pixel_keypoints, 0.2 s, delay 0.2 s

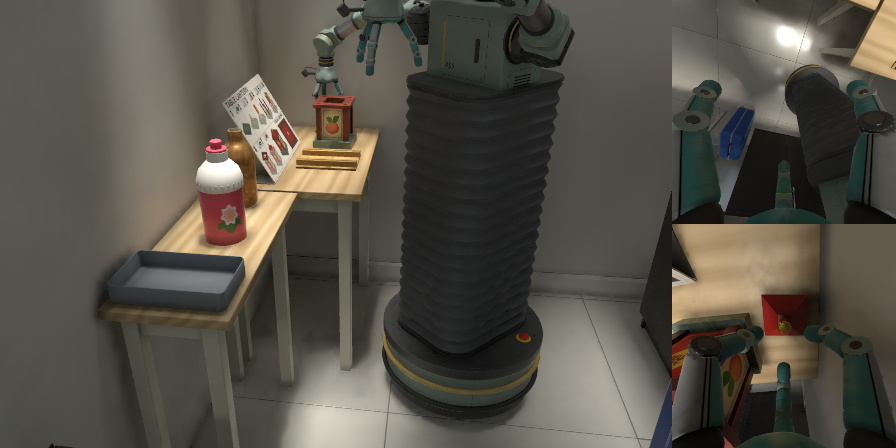R -36 -483 2307, 1 90 44, 73 -31 61, 54, tips 0 -35 146, 30 17 147, -30 17 147. L 106 -368 1313, 2 89 45, -59 -35 72, 142, tips 0 82 147, 71 -41 147, -71 -41 147. Base. Camera 1465, -2 -89 -45

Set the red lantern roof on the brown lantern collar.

R489283504485329506496325502t500509501i495497500m505497500 L546174500 B500500500
